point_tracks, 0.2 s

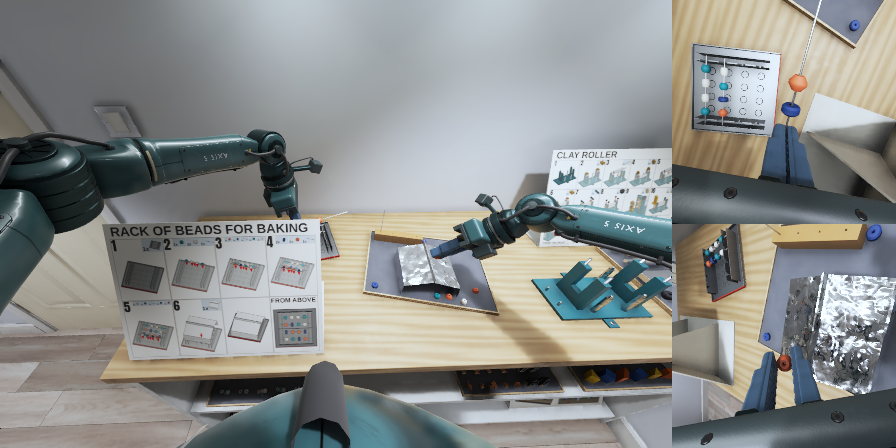R 249 70 585, -62 43 66, 78 21 59, 16. L -96 -1 613, 20 72 66, 13 65 -75, 1. Base. Camera 572, 0 -76 -65
0: (489.2, 231.7, 0.507)
1: (433.9, 251.0, 0.575)
2: (441.8, 253.1, 0.596)
10: (280.6, 183.3, 0.533)
11: (297.3, 225.2, 0.605)
12: (297.2, 219.9, 0.621)
base: (0.000, 0.000, 0.000)

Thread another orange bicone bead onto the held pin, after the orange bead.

0: (473.4, 224.7, 0.515)
1: (418.1, 240.9, 0.578)
2: (424.9, 245.2, 0.598)
10: (280.5, 183.4, 0.533)
11: (297.3, 225.2, 0.606)
12: (297.2, 220.1, 0.621)
